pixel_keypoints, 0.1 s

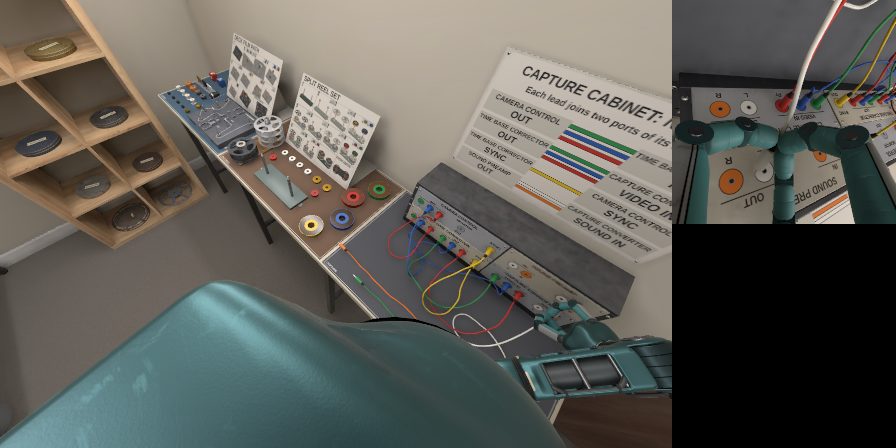R 525 228 605, 0 -18 98, -55 -82 -15, 3, tips 0 -15 137, 3 2 136, -10 6 135. Base. Camera 1614, 0 -55 -84

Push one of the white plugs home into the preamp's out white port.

R747669523701626517698620519t500506497i494497495m503498498 B500500500
